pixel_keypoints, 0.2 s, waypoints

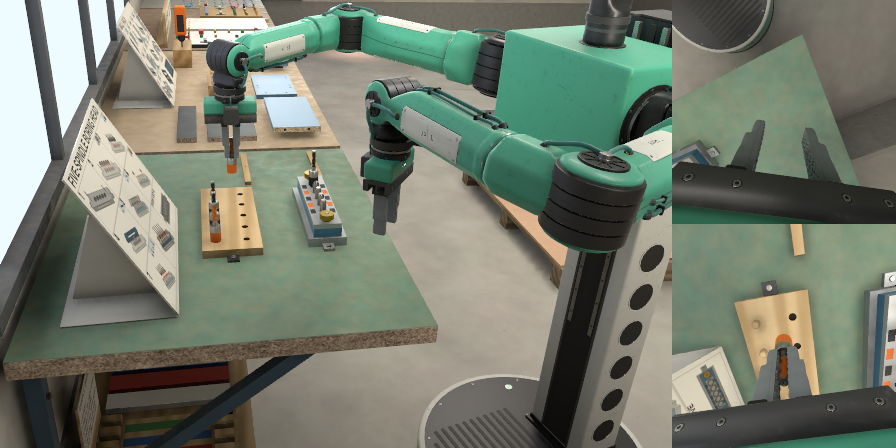R -233 -161 1495, -4 89 46, 98 -5 19, 9. L 83 -5 1131, -4 89 45, -42 40 -82, 42. Base. Camera 675, 4 -89 -46

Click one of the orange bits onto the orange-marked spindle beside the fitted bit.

R416303490413382491422381490 L553395500 B500500500
